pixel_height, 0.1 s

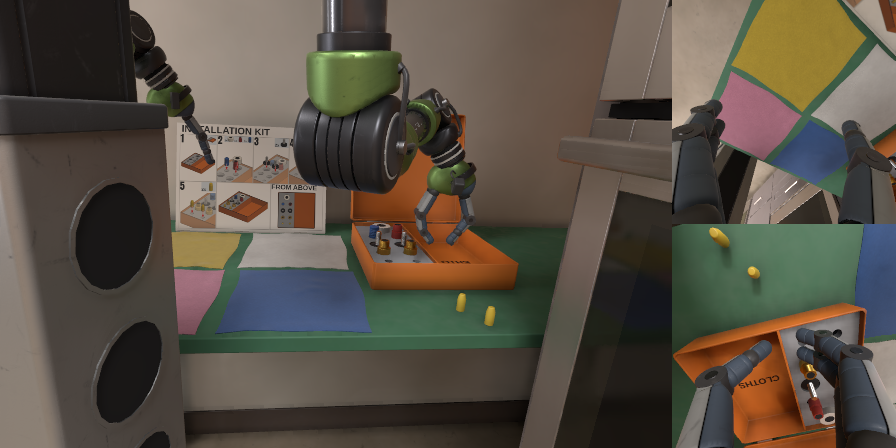R 218 224 736, -6 100 0, -100 -6 3, 26, tips 0 -22 145, 12 21 147, -12 21 147. L -336 110 828, 0 100 0, 83 0 56, 126, tips 0 75 145, 12 -74 147, -12 -74 147. Base. Camera 343, 1 27 96, 100 -5 0

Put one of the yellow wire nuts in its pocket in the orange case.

R455248108500503500499t500500500i500500500m500500500 L173157233 B500500500
